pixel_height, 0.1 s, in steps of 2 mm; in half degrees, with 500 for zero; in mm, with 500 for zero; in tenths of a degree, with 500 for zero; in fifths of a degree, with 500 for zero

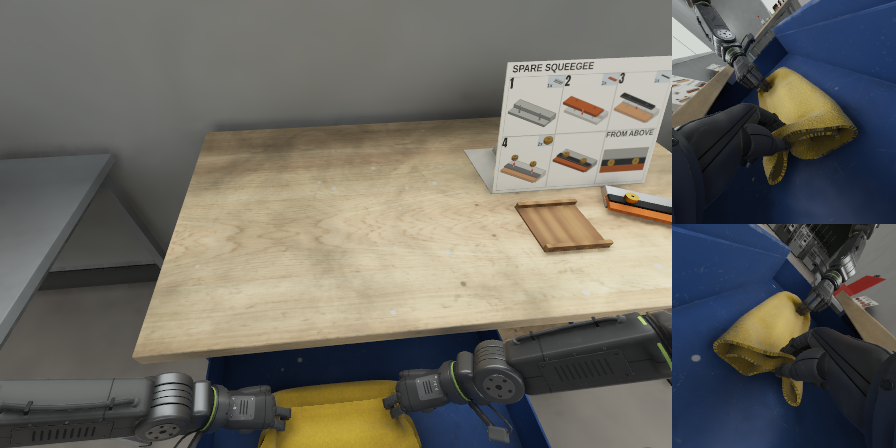R 131 662 114, -14 99 -1, -99 -14 -9, 5, tips 13 43 104, 21 59 106, 6 61 105, -8 36 47, -18 35 43. L -124 662 90, 14 99 2, -99 14 -9, 1, tips 13 -46 102, 21 -59 105, 5 -61 105, -9 -36 47, -18 -35 43. Base. Head -6 49. Camera 1417, 0 75 66, 100 0 0

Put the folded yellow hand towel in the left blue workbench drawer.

R403406377500500499495t504529483i496480494m499483494r500500500l500500500 L268421377500499501499t504476485i497518495m500514495r500500500l500500500 B500500500
